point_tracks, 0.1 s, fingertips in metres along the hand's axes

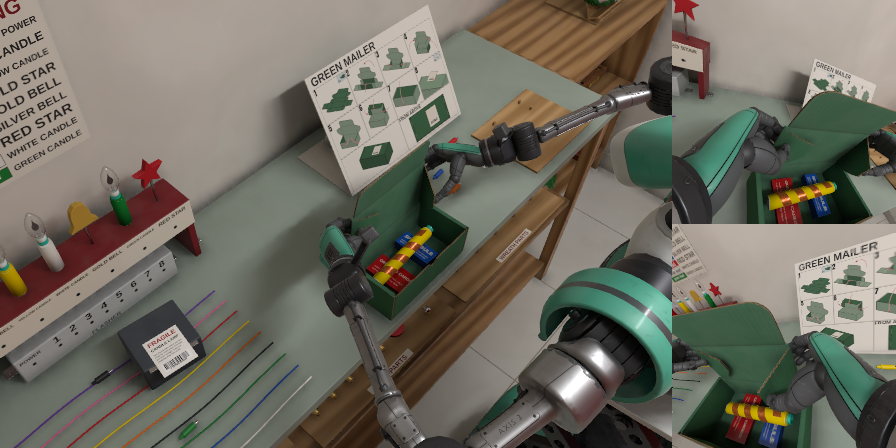R 183 -80 1355, -62 78 11, -68 -60 43, 63, tips 15 7 124, 21 85 125, 4 85 125, -12 86 121, -28 88 109. L 49 16 1261, 54 -19 82, 78 49 -39, 0, tips 16 -49 118, 20 -64 123, 4 -65 123, -12 -68 121, -28 -71 109. Base. Camera 1142, 0 -64 -76
0: (459.4, 139.4, 1.342)
1: (437.4, 196.4, 1.337)
2: (408.3, 173.7, 1.373)
3 thumb: (0.015, 0.007, 0.124)
4 index: (0.021, 0.085, 0.125)
5 middle: (0.004, 0.085, 0.125)
6 ring: (-0.012, 0.086, 0.121)
7 little: (-0.028, 0.088, 0.109)
10: (326.5, 244.3, 1.162)
11: (364.4, 233.8, 1.257)
12: (356.0, 228.5, 1.265)
13 thumb: (0.016, -0.049, 0.118)
14 index: (0.020, -0.064, 0.123)
15 middle: (0.004, -0.065, 0.123)
16 ring: (-0.012, -0.068, 0.121)
17 little: (-0.028, -0.071, 0.109)
base: (0.000, 0.000, 0.000)

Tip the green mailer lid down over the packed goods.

0: (464.6, 144.3, 1.339)
1: (439.5, 200.5, 1.340)
2: (411.2, 175.4, 1.368)
3 thumb: (0.016, 0.008, 0.125)
5 middle: (0.004, 0.086, 0.125)
7 little: (-0.028, 0.088, 0.110)
10: (331.9, 249.1, 1.160)
11: (368.1, 236.2, 1.256)
12: (360.1, 230.3, 1.263)
13 thumb: (0.017, -0.059, 0.113)
14 index: (0.020, -0.046, 0.118)
15 middle: (0.004, -0.060, 0.122)
16 ring: (-0.012, -0.066, 0.121)
17 little: (-0.028, -0.067, 0.109)
